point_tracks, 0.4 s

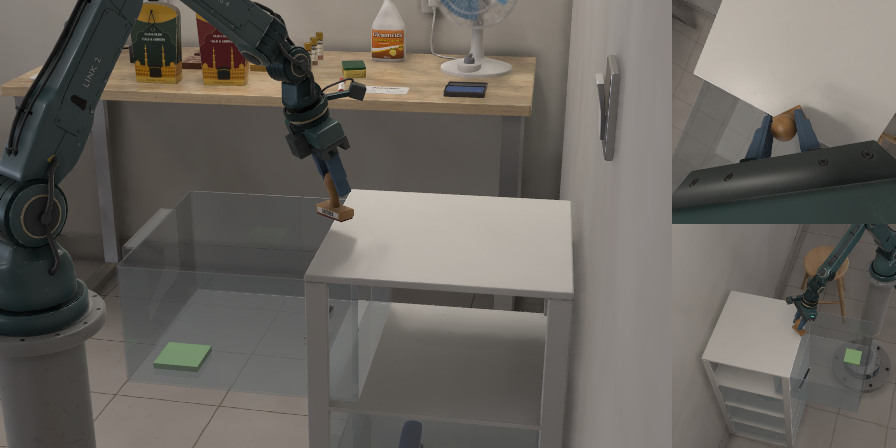R 1 -64 1696, 33 80 50, 48 31 -82, 29. Camera 849, -1 -93 -36
0: (310.1, 119.2, 1.636)
1: (328.4, 178.8, 1.716)
2: (343.4, 187.5, 1.675)

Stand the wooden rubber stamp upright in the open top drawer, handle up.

0: (244.5, 128.7, 1.642)
1: (269.5, 190.4, 1.710)
2: (274.9, 194.0, 1.693)
